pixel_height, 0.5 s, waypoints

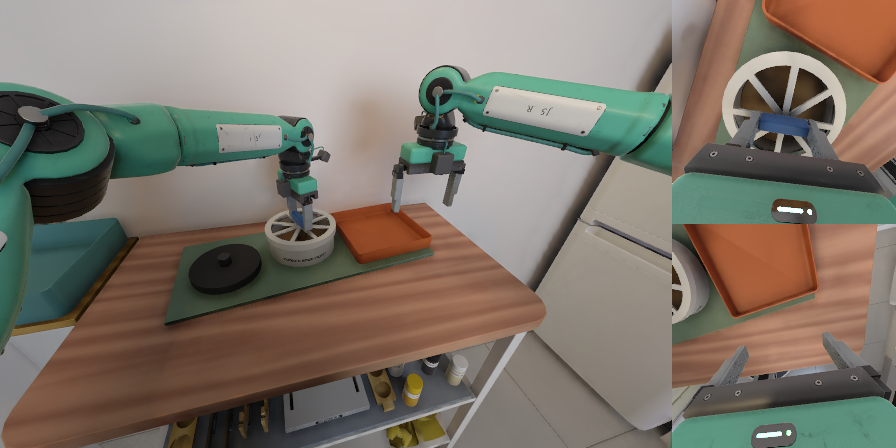R 182 236 469, 0 100 0, 98 0 22, 110. L -91 322 548, 1 100 0, 59 0 -81, 66. Base. Camera 418, 0 52 85, 100 0 0

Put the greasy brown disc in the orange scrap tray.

R421202182500500500460 L290202150500500500490 B500500500
